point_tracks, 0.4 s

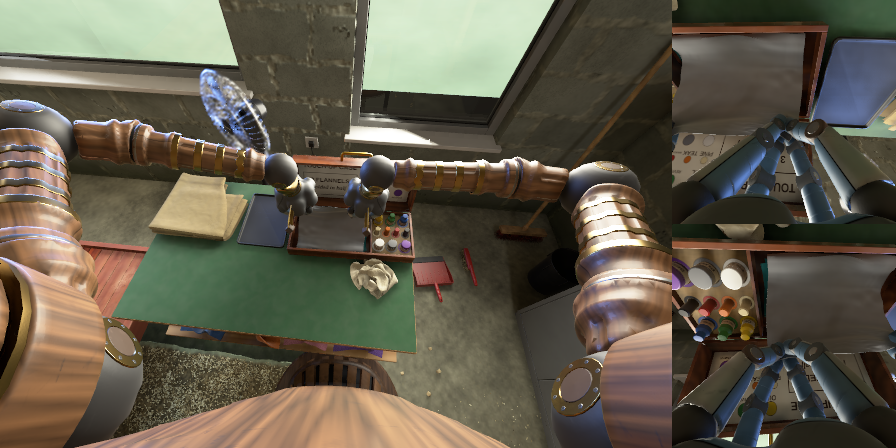R 83 -52 876, -4 23 97, -66 -74 14, 0, tips 0 -9 181, 12 -2 181, -2 10 181, -14 3 182. L -108 -56 887, 8 24 97, -75 65 -10, 0, tips 0 10 181, 12 4 184, 1 -8 183, -10 -1 183. Camera 1709, 0 -53 -85
0: (365.3, 196.0, 0.759)
1: (361.8, 209.9, 0.874)
2: (357.8, 205.5, 0.877)
3: (0.000, -0.009, 0.181)
4: (0.012, -0.002, 0.181)
5: (-0.002, 0.010, 0.181)
6: (-0.014, 0.003, 0.182)
10: (295.2, 194.1, 0.771)
11: (301.1, 208.4, 0.886)
12: (305.6, 204.6, 0.888)
13: (0.000, 0.010, 0.181)
14: (0.012, 0.004, 0.184)
15: (0.001, -0.008, 0.183)
16: (-0.010, -0.001, 0.183)

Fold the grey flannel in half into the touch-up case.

0: (364.9, 196.4, 0.781)
1: (361.4, 208.8, 0.897)
2: (357.5, 204.5, 0.899)
3: (0.000, 0.020, 0.161)
4: (-0.027, 0.000, 0.151)
5: (0.000, -0.030, 0.151)
6: (0.028, 0.000, 0.151)
10: (296.6, 194.5, 0.794)
11: (302.5, 207.3, 0.911)
12: (306.8, 203.5, 0.912)
13: (0.000, -0.018, 0.161)
14: (-0.037, 0.000, 0.151)
15: (0.000, 0.036, 0.152)
16: (0.033, 0.000, 0.152)
